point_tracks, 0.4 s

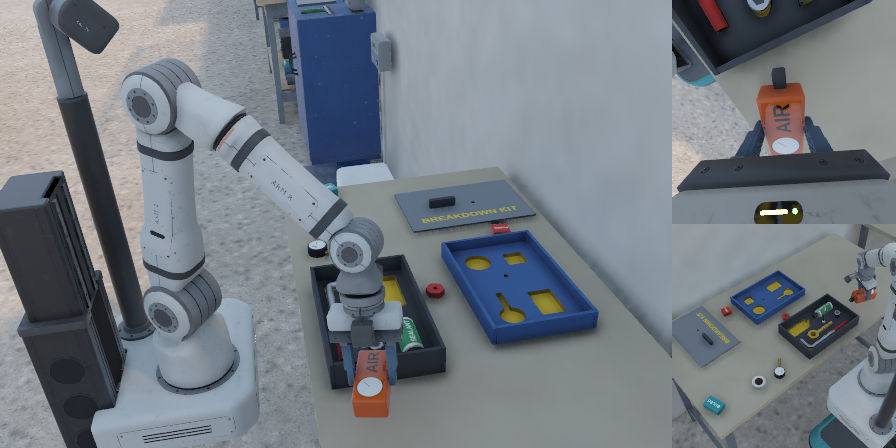R 58 242 1001, 12 94 31, 98 -6 -21, 54. Base. Camera 813, -7 -87 -49
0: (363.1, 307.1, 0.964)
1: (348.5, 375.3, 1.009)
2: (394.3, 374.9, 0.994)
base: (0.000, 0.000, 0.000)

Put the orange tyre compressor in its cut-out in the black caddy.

0: (359.6, 258.0, 0.982)
1: (360.0, 318.6, 1.048)
2: (389.5, 326.4, 1.007)
